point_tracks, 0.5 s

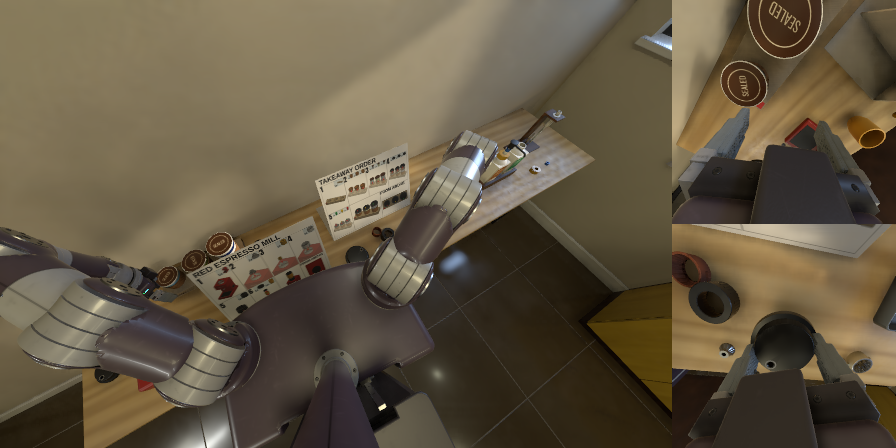R 344 6 958, 1 45 89, 68 -66 32, 79. L -586 218 751, 0 45 89, 84 48 -24, 94. Base. Camera 933, 0 -46 -89
0: (425.3, 210.4, 0.851)
1: (408.9, 232.1, 0.942)
2: (421.9, 216.9, 0.974)
10: (131.1, 280.2, 0.643)
11: (171.5, 297.7, 0.737)
12: (149.2, 278.8, 0.764)
base: (0.000, 0.000, 0.000)

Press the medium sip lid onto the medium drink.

0: (417.7, 197.8, 0.836)
1: (402.4, 221.4, 0.926)
2: (414.1, 206.2, 0.960)
10: (130.9, 280.3, 0.644)
11: (171.4, 297.7, 0.737)
12: (149.2, 278.9, 0.765)
